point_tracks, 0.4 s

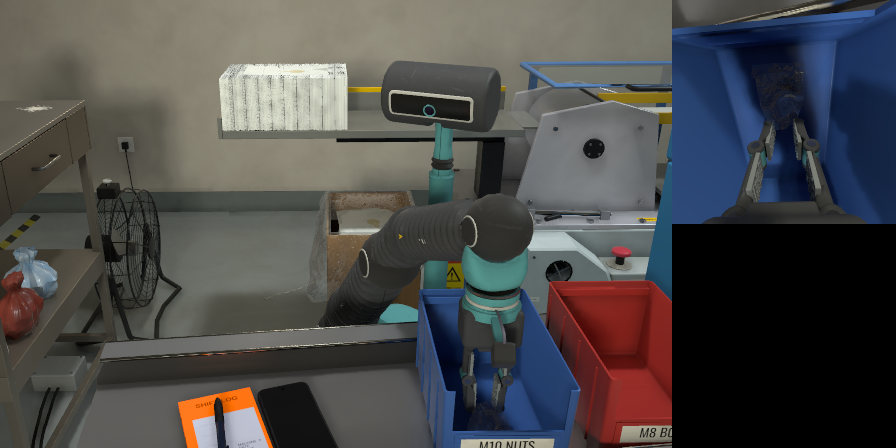R 189 221 853, 1 93 36, -100 0 3, 23. Camera 576, 0 -92 -39
0: (489.7, 313.1, 0.810)
1: (500.0, 396.3, 0.853)
2: (466.1, 396.2, 0.854)

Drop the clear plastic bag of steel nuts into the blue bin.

0: (487.2, 292.7, 0.810)
1: (514.6, 380.2, 0.842)
2: (455.2, 381.5, 0.845)
